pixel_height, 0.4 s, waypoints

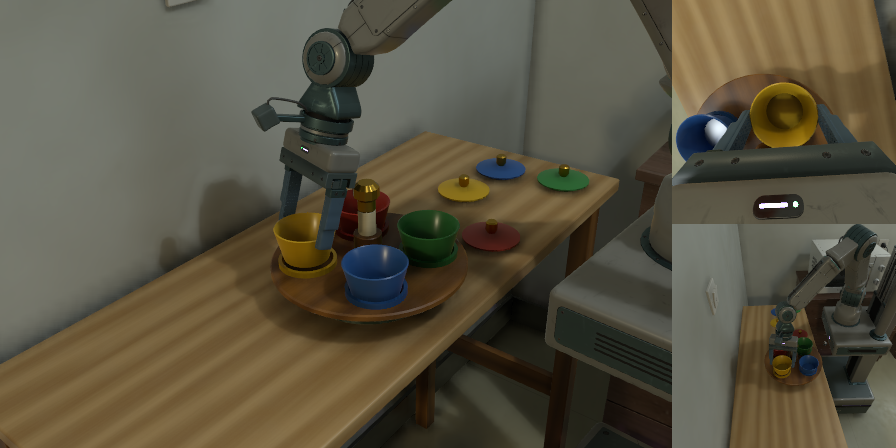R -63 467 844, -24 96 -17, -57 0 82, 82. Camera 574, -2 48 88, 100 5 0

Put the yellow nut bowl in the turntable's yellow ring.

R305234093500500500492
